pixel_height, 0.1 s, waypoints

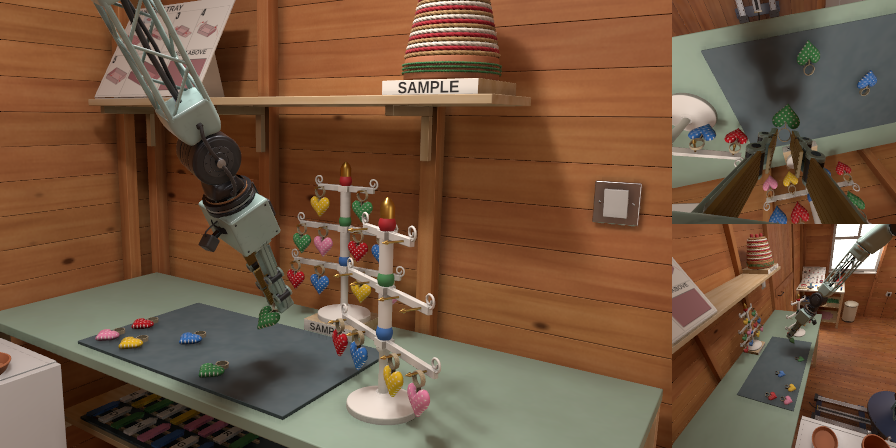R -112 347 1162, 28 84 45, -62 -20 76, 26. Base. Camera 510, 0 17 99, 100 -1 0

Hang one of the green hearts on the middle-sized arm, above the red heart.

R283287187515513475485 B499500500
